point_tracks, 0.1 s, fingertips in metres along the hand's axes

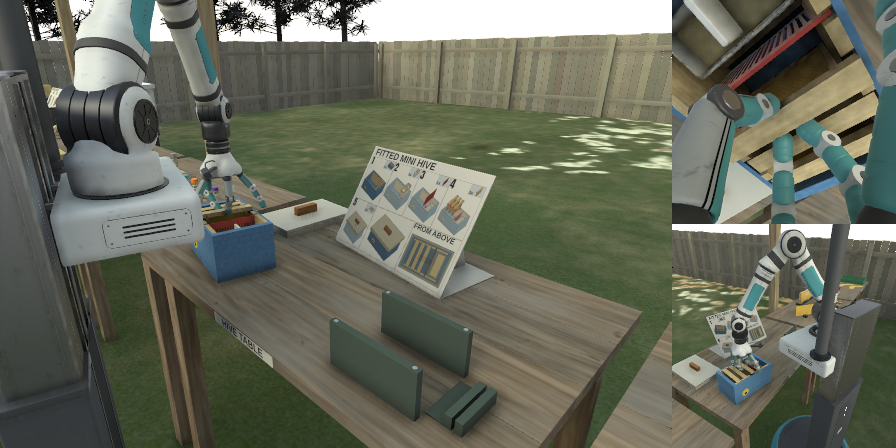R -294 -43 1177, 3 94 35, -51 -29 81, 22, tips 0 -19 147, 93 -31 143, 11 14 147, -12 15 147, -93 -31 143. Base. Camera 529, -1 -93 -37
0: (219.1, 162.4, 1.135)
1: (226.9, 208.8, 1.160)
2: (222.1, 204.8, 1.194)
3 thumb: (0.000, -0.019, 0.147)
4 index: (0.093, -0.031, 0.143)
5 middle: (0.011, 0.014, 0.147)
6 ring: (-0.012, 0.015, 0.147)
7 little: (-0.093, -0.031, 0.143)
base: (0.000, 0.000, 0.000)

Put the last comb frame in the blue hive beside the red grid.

0: (218.1, 164.0, 1.135)
1: (225.8, 209.4, 1.168)
2: (222.9, 206.8, 1.189)
3 thumb: (0.000, -0.013, 0.144)
5 middle: (0.010, 0.010, 0.145)
6 ring: (-0.011, 0.011, 0.145)
7 little: (-0.093, -0.030, 0.143)
